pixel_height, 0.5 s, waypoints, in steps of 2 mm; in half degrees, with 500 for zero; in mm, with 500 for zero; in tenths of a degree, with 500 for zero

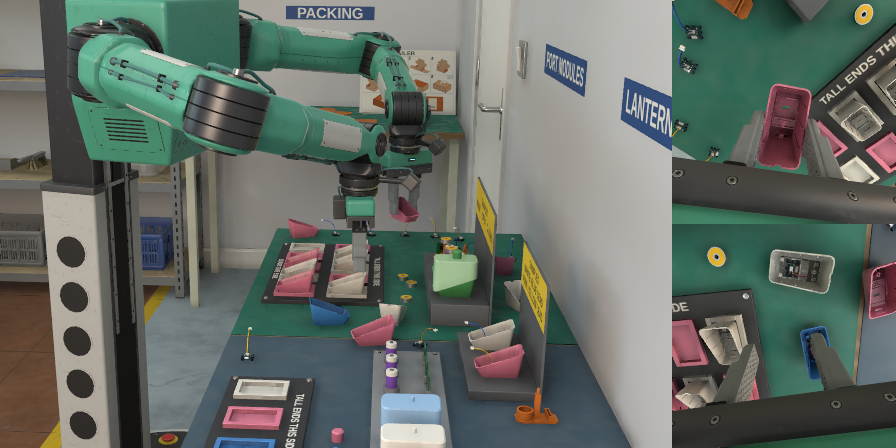R 44 479 1492, 1 100 1, 2 1 -100, 53. L 146 469 1824, 0 100 0, -86 0 -51, 38. Base. Camera 1382, 0 27 96, 100 -1 0

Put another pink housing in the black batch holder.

R372288445500487500500 L381204458500613501498
